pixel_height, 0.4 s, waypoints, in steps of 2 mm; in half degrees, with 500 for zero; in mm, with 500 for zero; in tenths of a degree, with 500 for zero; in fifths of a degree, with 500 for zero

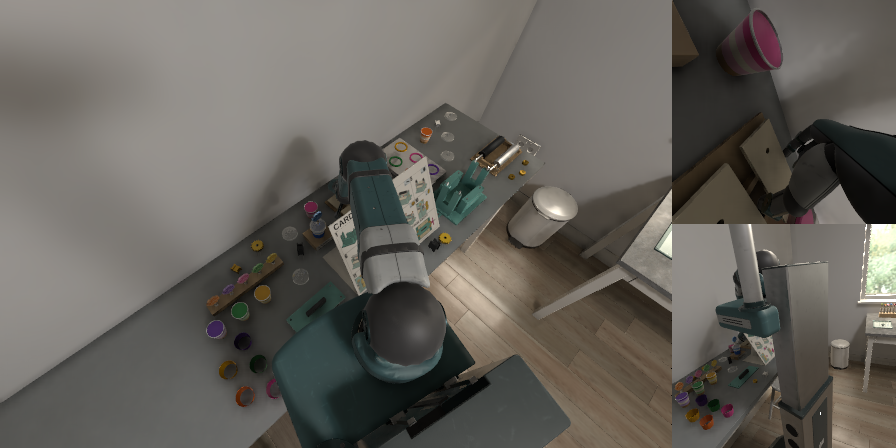R 34 997 764, 41 85 33, -68 4 73, 41, tips 16 9 124, 15 85 125, 6 44 74. Base. Head -28 58. Camera 1873, 0 85 53, 100 0 0

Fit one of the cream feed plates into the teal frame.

R341191437508497499501t500500500i500501501m500500500 B500500500
